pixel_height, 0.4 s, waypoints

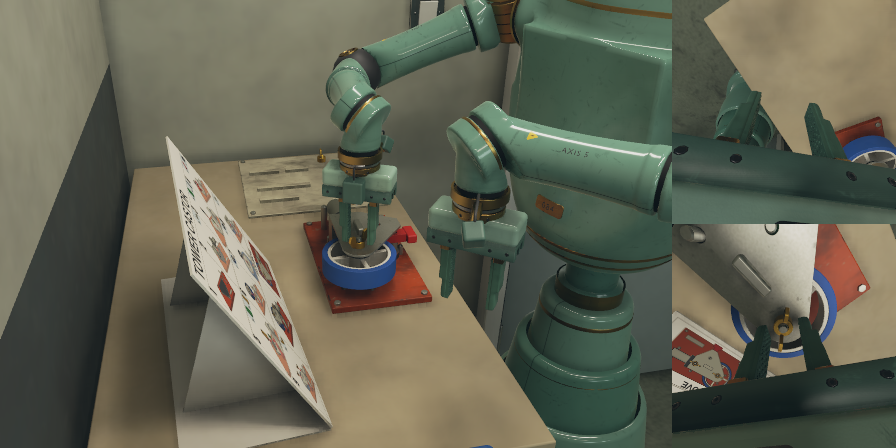R 36 526 938, 0 100 0, 96 0 -29, 32. L 172 481 703, 1 100 0, -88 0 48, 49. Base. Camera 625, 0 47 88, 100 0 0

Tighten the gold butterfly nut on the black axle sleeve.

R358223118500419500500 L468291145 B500500500
